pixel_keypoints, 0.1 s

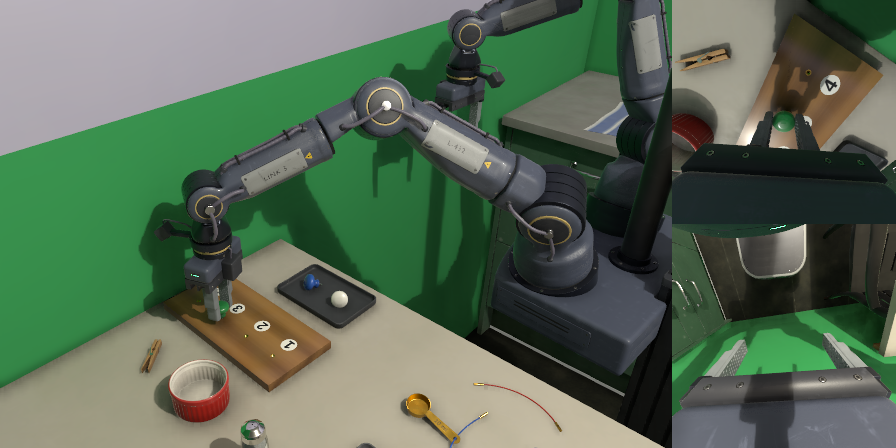R 261 -193 1324, 1 85 52, -73 36 -58, 110. L -205 147 1082, 1 85 52, 36 -49 80, 31. Camera 727, -1 -85 -52

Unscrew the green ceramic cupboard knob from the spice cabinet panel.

R624285500636354500599379500 L377538501391605507377639493
